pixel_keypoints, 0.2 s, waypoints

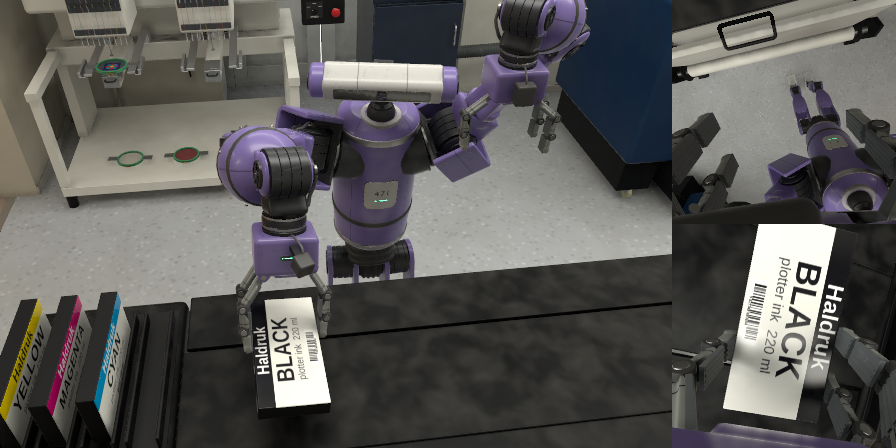R -78 161 919, -2 94 34, -98 4 -18, 99. L 304 -146 1120, 0 76 65, -99 8 -9, 128. Camera 788, -1 -76 -64

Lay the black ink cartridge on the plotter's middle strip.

R514546508547651506477658509 L674293500
